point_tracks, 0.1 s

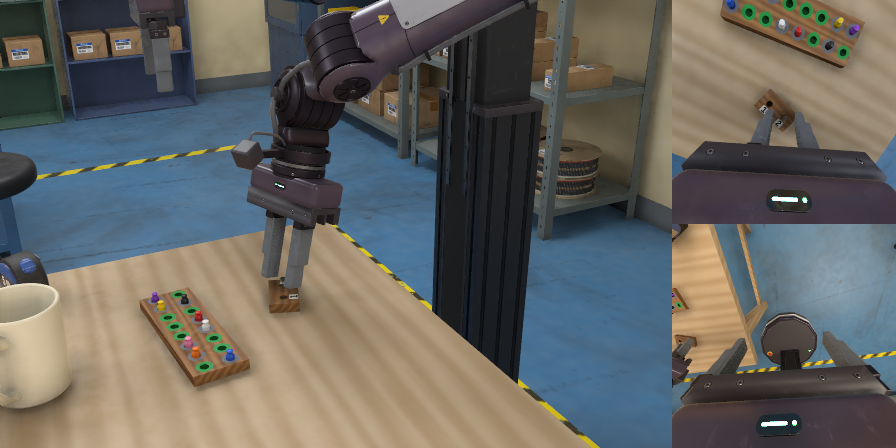R -255 -215 1087, 2 91 40, -35 -37 86, 110. L -64 58 904, -16 96 22, -71 -27 65, 30. Camera 444, -2 -92 -40
0: (147.2, -14.3, 1.039)
1: (164.5, 82.5, 1.031)
2: (150.8, 64.2, 1.143)
10: (296.3, 173.0, 0.878)
11: (267.3, 264.8, 0.921)
12: (295.5, 278.0, 0.888)

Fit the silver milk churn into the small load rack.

0: (147.4, -14.4, 1.039)
1: (164.7, 82.3, 1.032)
2: (150.9, 64.1, 1.143)
10: (295.6, 172.4, 0.878)
11: (266.2, 264.1, 0.921)
12: (295.4, 277.7, 0.887)
